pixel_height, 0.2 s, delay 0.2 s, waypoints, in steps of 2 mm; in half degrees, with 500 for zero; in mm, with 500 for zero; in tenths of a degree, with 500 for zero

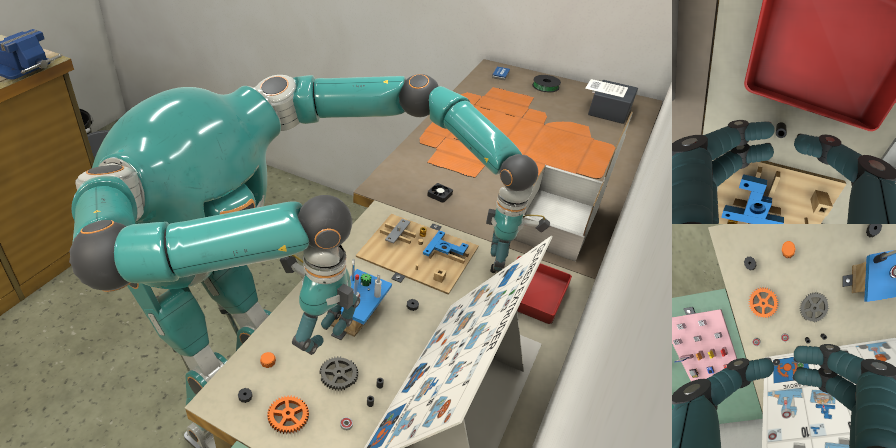R -13 730 606, 0 100 1, 61 0 79, 18, tips 0 -18 129, 12 17 130, -12 17 130. L 362 899 962, 0 100 -1, -28 -1 -96, 18, tips 0 18 129, 12 -17 131, -12 -17 131. Base. Camera 1783, 0 64 77, 100 -1 0

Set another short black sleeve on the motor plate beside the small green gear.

R324336527499500499499t500500500i500500500m500500500 L494263437500500500501t500500500i500499500m500500500 B500500500
